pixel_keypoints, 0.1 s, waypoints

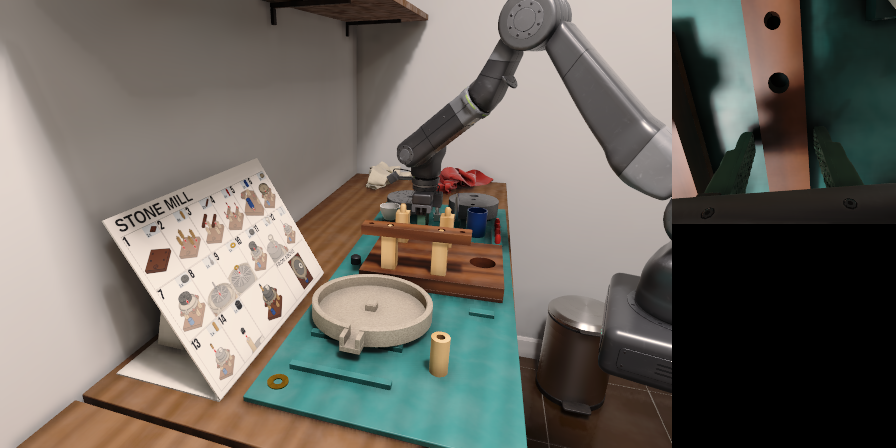R 231 23 1149, 2 94 34, 33 -33 89, 50. Camera 1258, -2 -94 -35

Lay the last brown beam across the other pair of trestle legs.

R587446499584514516586509485
